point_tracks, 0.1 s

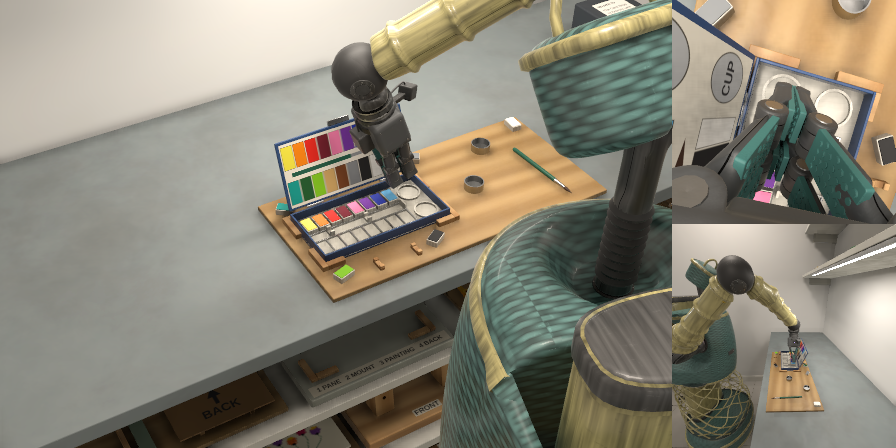R 106 -87 1660, 30 61 74, 49 57 -67, 0. Camera 1827, -1 -77 -64
0: (379.4, 121.4, 1.572)
1: (395.7, 167.5, 1.666)
2: (402.1, 173.9, 1.653)

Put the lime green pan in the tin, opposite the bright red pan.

0: (373.8, 119.0, 1.552)
1: (387.1, 160.5, 1.658)
2: (403.1, 180.2, 1.618)
